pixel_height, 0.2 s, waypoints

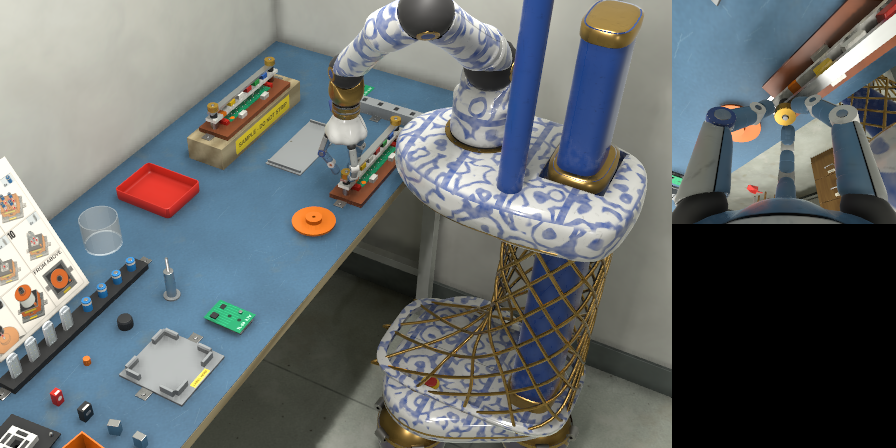R 25 1199 1613, 0 100 -1, 97 -1 -22, 28, tips 0 -21 146, 20 6 145, -18 16 146. Base. Camera 1275, 0 64 77, 100 0 0

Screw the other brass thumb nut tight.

R345169076500499500505t500496501i502506501m498497501 B500500500
